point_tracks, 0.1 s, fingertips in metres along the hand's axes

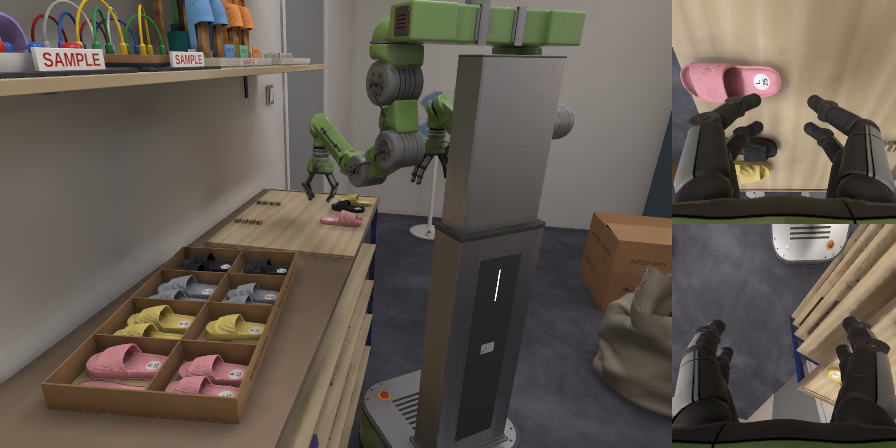R 360 -171 1616, -1 93 36, -92 13 -38, 126, tips 18 -74 147, 18 74 147, -18 74 147, -18 -74 147. L -57 -101 1594, -2 94 35, -98 -9 19, 51, tips 18 33 146, 18 -34 146, -18 -33 146, -18 33 146. Base. Camera 575, 1 -93 -36
0: (434.9, 144.8, 1.573)
1: (448.0, 175.2, 1.644)
2: (415.2, 178.9, 1.588)
3 thumb: (0.018, -0.074, 0.147)
4 index: (0.018, 0.074, 0.147)
5 middle: (-0.018, 0.074, 0.147)
6 ring: (-0.018, -0.074, 0.147)
10: (319.7, 163.2, 1.552)
11: (310.2, 194.7, 1.601)
12: (328.9, 196.2, 1.587)
13 thumb: (0.018, 0.033, 0.146)
14 index: (0.018, -0.034, 0.146)
15 middle: (-0.018, -0.033, 0.146)
16 ring: (-0.018, 0.033, 0.146)
base: (0.000, 0.000, 0.000)

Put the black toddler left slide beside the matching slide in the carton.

0: (434.9, 144.8, 1.573)
1: (448.0, 175.3, 1.643)
2: (415.3, 178.9, 1.588)
10: (329.8, 160.3, 1.602)
11: (320.5, 190.9, 1.653)
12: (338.8, 192.3, 1.638)
14 index: (0.018, -0.033, 0.146)
15 middle: (-0.018, -0.034, 0.146)
16 ring: (-0.018, 0.034, 0.146)
